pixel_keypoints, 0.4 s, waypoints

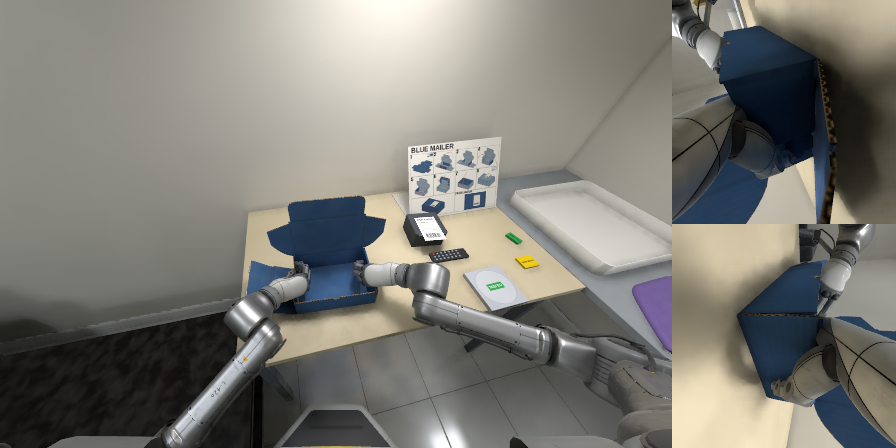R 100 152 743, -16 -7 98, -98 10 -15, 10, tips 16 38 134, 25 64 135, 7 63 133, -11 63 131. L -130 154 726, -15 -33 93, -99 7 -14, 0, tips 17 -43 134, 25 -56 134, 7 -55 135, -11 -54 131. Base. Head 0 45. Camera 667, 0 -71 -71

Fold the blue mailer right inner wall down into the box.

R540588518531570514526571516t501512496i499495498m500499500r500498499 L459606510456571507462571507t505462479i495519490m499510495r500504498 B500500500
